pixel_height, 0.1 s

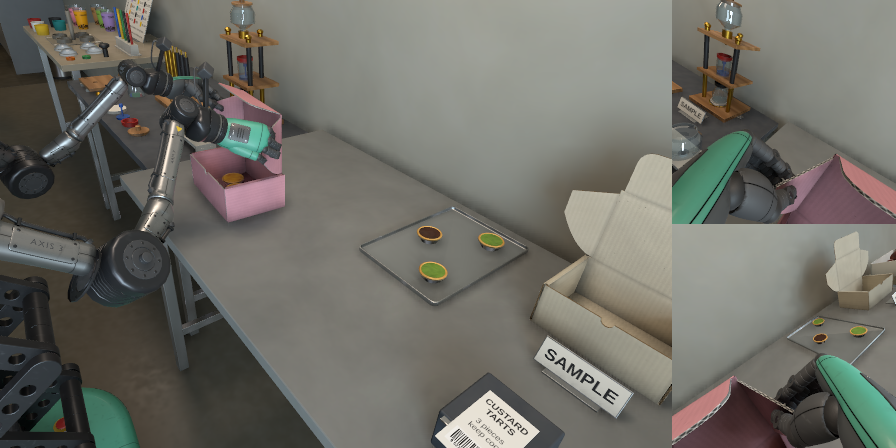R -132 401 957, 22 57 79, 96 0 -27, 0, tips 16 39 123, 21 53 126, 4 53 124, -12 63 121, -27 49 110. L -284 398 1173, 82 57 -8, -11 1 -99, 0, tips 16 -40 123, 21 -54 126, 4 -53 124, -12 -61 121, -28 -50 109. Base. Camera 594, 3 54 84, 100 -5 0

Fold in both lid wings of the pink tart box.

R257140187501513501500t501513495i499487495m501498499r500500500l500500500 L220110192500488498500t501488495i499512495m501501500r500500500l500500500 B500500500
